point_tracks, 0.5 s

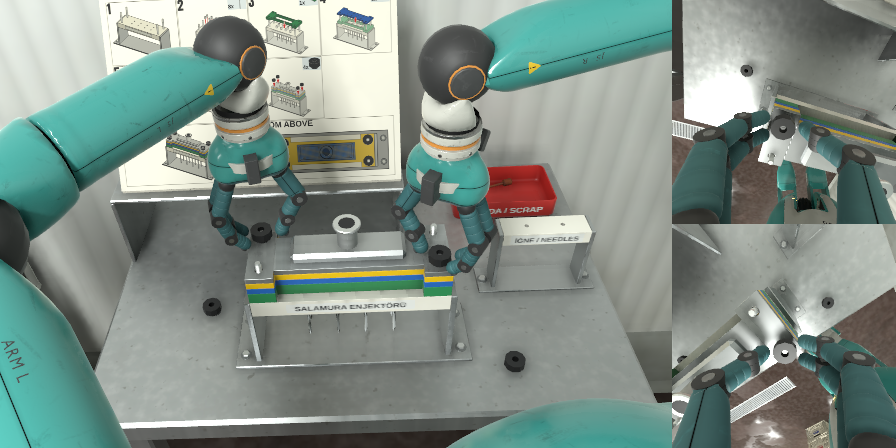R 121 30 714, 4 75 66, 83 34 -44, 31, tips 0 -24 145, 12 23 146, -12 24 146. L -93 6 760, 5 75 66, 97 -21 16, 31, tips 0 25 146, 12 -23 146, -12 -24 147. Base. Camera 692, -5 -75 -66
0: (446.6, 165.7, 0.635)
1: (419.5, 241.2, 0.725)
2: (458.4, 256.8, 0.702)
3: (0.000, -0.024, 0.145)
4: (0.012, 0.023, 0.146)
5: (-0.012, 0.024, 0.146)
10: (246.3, 148.3, 0.681)
11: (280.8, 223.7, 0.764)
12: (240.2, 232.2, 0.756)
13: (0.000, 0.025, 0.146)
14: (0.012, -0.023, 0.146)
15: (-0.012, -0.024, 0.147)
base: (0.000, 0.000, 0.000)

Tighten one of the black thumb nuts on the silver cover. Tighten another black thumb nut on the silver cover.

0: (447.3, 166.8, 0.634)
1: (422.5, 258.8, 0.703)
2: (455.6, 241.0, 0.723)
3: (0.000, -0.025, 0.145)
4: (0.012, 0.024, 0.146)
5: (-0.012, 0.023, 0.146)
10: (246.3, 147.1, 0.682)
11: (264.7, 213.2, 0.780)
12: (255.4, 240.9, 0.742)
14: (0.012, -0.024, 0.146)
